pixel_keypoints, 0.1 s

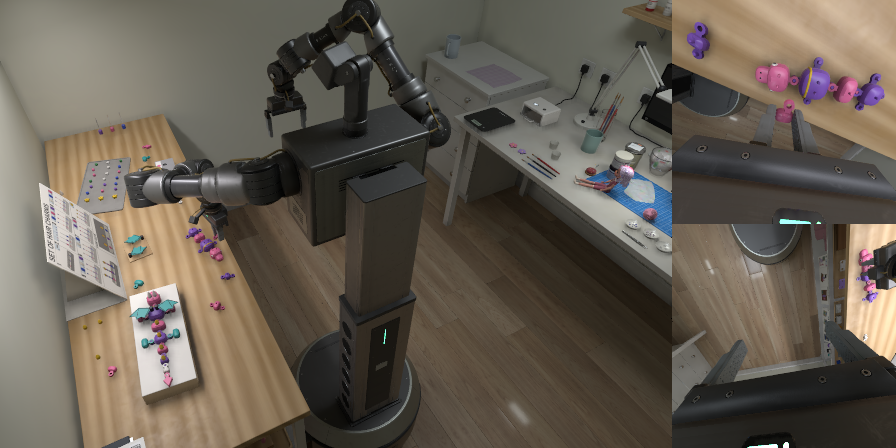R -167 -326 1655, 0 73 68, -89 31 -34, 110. L -428 40 1767, 1 74 67, -64 -51 57, 23. Base. Camera 1299, 0 -73 -68

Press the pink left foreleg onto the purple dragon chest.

R448309500 L376473517380507513383512521
